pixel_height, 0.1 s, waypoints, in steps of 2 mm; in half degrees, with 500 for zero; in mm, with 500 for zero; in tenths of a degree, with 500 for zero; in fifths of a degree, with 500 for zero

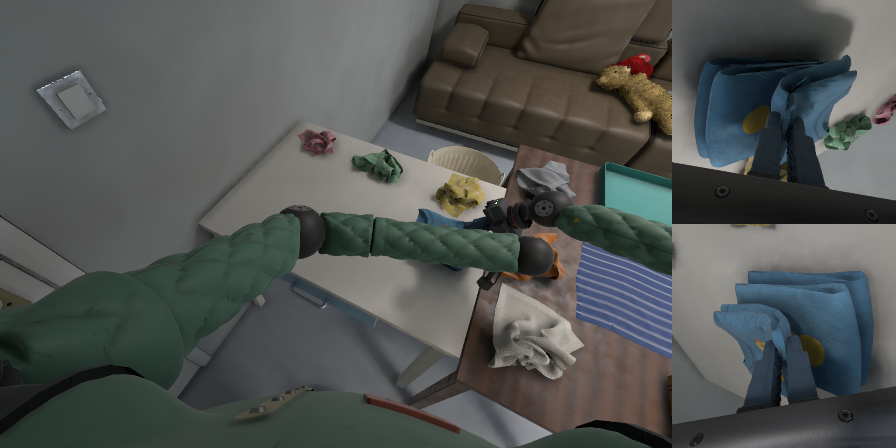R 391 710 507, -57 77 29, 60 63 -49, 7. L 338 710 438, -36 74 56, -67 -62 40, 7. Base. Head 6 53. Camera 1561, -1 81 59, 100 1 0

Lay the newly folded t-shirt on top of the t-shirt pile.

R471231418501500502499 L459252418503499503497 B500500500 E498500
